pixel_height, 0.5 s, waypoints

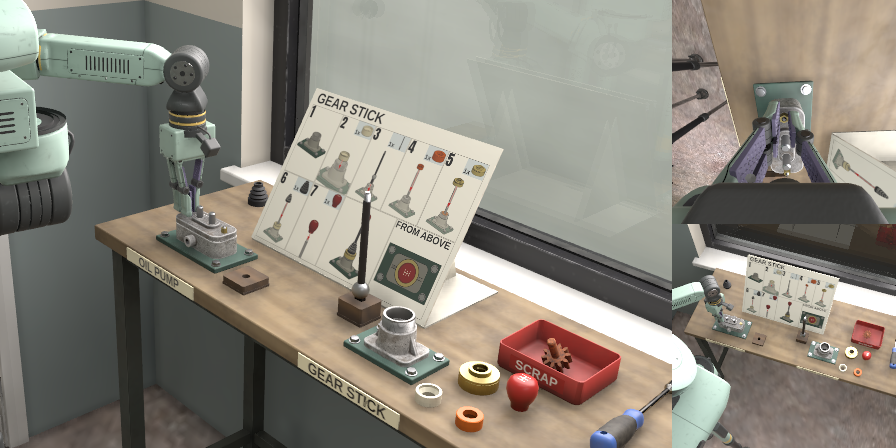R -233 626 1502, 0 100 0, 75 0 66, 11. Base. Camera 700, 2 40 92, 100 -5 0

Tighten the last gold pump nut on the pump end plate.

R188202073500608500489 B500500500
